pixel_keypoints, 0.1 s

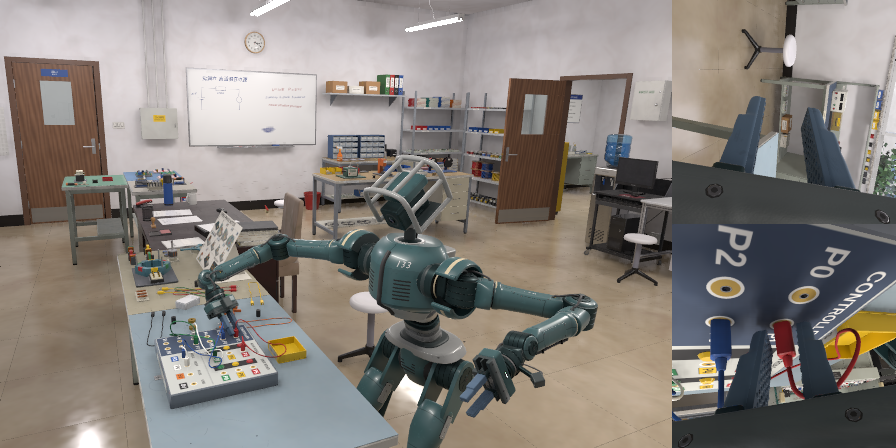R -357 374 1759, 51 84 -18, 56 -17 81, 21. L 285 383 1066, -71 47 -52, -41 -88 -24, 30. Base. Camera 846, 2 -97 -23

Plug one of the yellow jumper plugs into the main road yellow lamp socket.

R380605501392652501400646501 L662714500 B500500500
